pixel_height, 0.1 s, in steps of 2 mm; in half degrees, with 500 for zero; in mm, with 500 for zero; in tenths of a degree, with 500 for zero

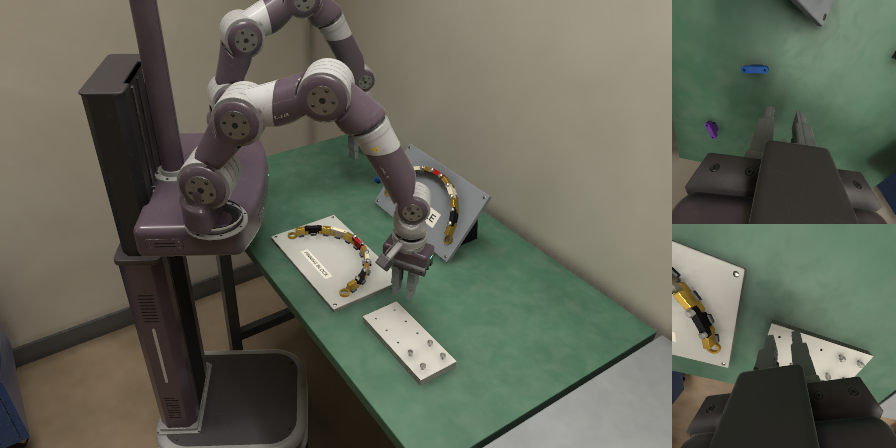R 150 833 917, -1 100 1, 88 1 -47, 22. L 68 798 1458, 0 100 0, -77 0 -64, 26. Base. Camera 1753, 0 59 81, 100 -1 0

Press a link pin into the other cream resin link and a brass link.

R418309459499500499501 L357151477
